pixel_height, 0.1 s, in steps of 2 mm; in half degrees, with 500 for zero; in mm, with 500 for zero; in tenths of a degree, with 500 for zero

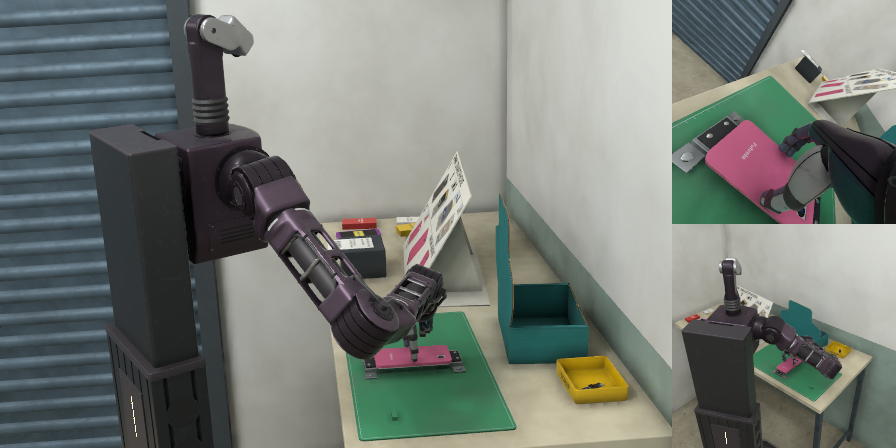R 109 840 1735, 0 100 0, -5 0 100, 52, tips 13 7 105, 20 71 106, 6 72 105, -9 34 55, -18 33 50. Base. Camera 1681, -2 31 95, 100 5 0

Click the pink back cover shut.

R411352415500500500501t500500500i500500500m500500500r500500500l500500500 B500500500
